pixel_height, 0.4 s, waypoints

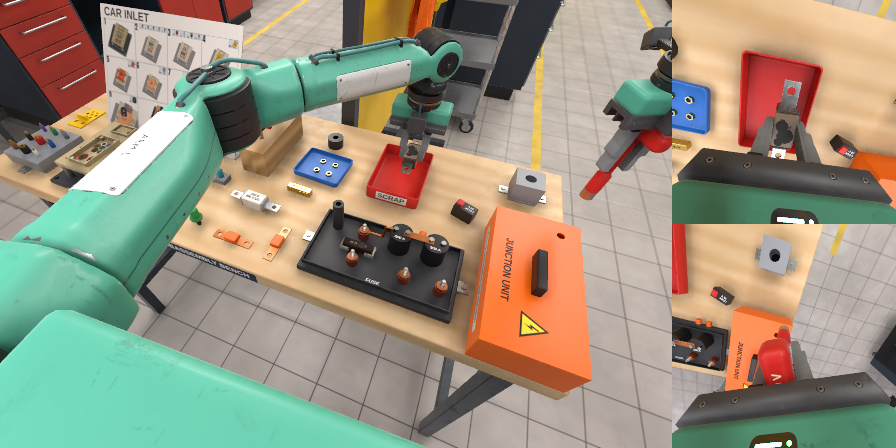R 430 326 394, 0 100 0, 100 0 5, 21. L 168 456 581, 0 100 0, 93 0 -37, 29. Base. Camera 542, 0 77 64, 100 0 0

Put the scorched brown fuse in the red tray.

R615160216500499500479 L409162056500500500471 B500500500
